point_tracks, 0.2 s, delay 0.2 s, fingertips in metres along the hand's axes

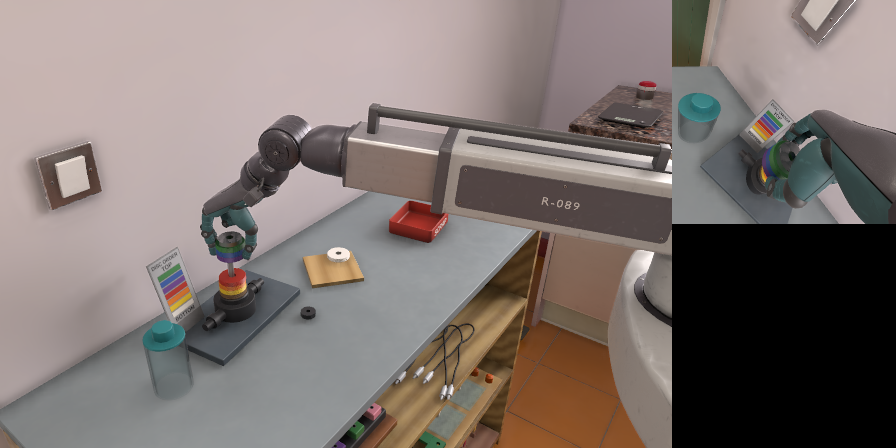R -180 42 943, 1 87 49, -94 -16 31, 43, tips 15 17 122, 24 75 123, 6 75 123, -8 29 66, -17 30 57. Base. Camera 1535, -1 -87 -48
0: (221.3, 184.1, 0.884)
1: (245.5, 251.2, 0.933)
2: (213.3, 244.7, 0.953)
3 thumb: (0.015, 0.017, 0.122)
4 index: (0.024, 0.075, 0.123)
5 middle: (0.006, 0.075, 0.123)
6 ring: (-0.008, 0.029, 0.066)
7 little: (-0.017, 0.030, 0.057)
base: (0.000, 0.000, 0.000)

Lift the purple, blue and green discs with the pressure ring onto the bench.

0: (231.8, 245.7, 0.858)
1: (252.2, 310.4, 0.909)
2: (226.6, 304.3, 0.924)
3 thumb: (0.016, 0.034, 0.118)
4 index: (0.023, 0.066, 0.122)
5 middle: (0.006, 0.066, 0.120)
6 ring: (-0.008, 0.029, 0.064)
7 little: (-0.017, 0.031, 0.057)
